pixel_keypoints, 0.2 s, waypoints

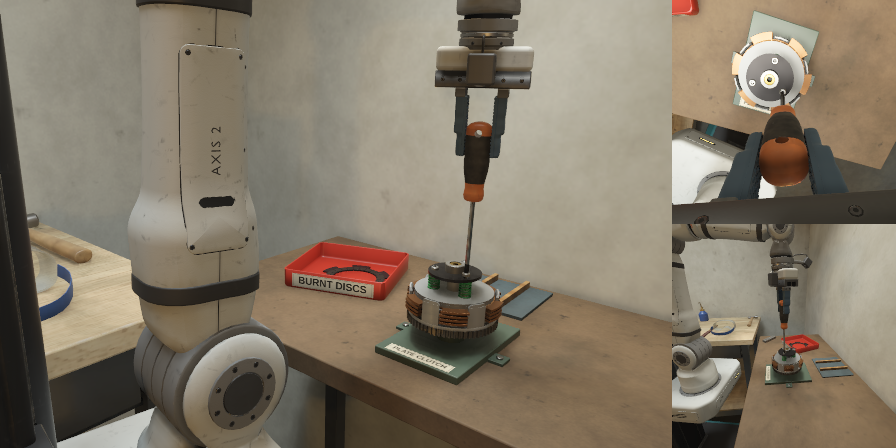R 180 -98 724, -1 96 28, 94 10 -31, 31. Camera 384, 2 -96 -26

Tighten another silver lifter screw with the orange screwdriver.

R645240504635386505642388500
